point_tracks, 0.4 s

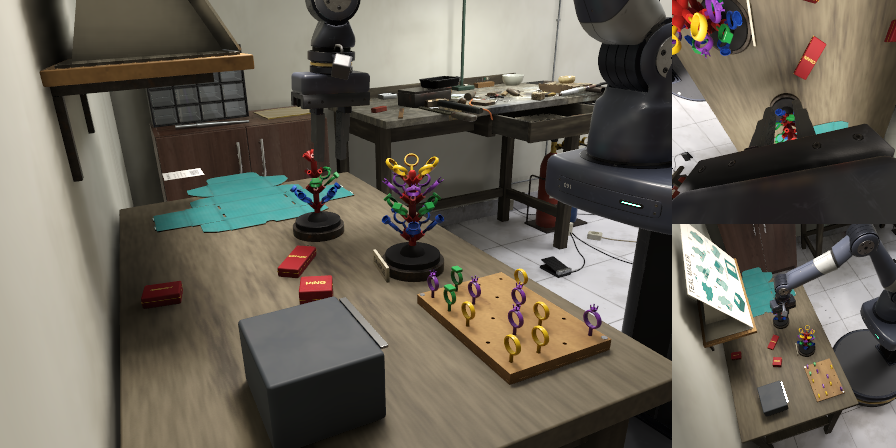R -9 -113 802, -2 93 37, -89 15 -43, 27. Base. Camera 1151, -6 -93 -36
0: (330.1, 72.1, 0.758)
1: (342.2, 150.0, 0.812)
2: (315.4, 152.8, 0.792)
base: (0.000, 0.000, 0.000)

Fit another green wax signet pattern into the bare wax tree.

0: (381.8, 49.0, 0.691)
1: (368.8, 133.7, 0.755)
2: (362.7, 138.6, 0.712)
